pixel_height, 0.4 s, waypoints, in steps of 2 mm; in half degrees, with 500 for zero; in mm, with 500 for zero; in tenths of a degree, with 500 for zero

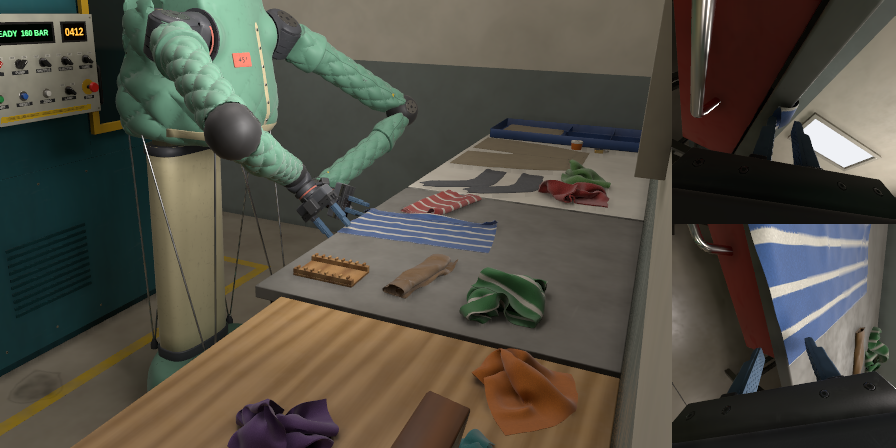R 18 591 1700, 65 71 -27, 65 -71 -27, 57. L 94 587 1878, 70 3 -71, 27 -94 22, 22. Base. Camera 1393, 1 32 95, 100 -2 0

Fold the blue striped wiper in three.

L363208403 B500500500
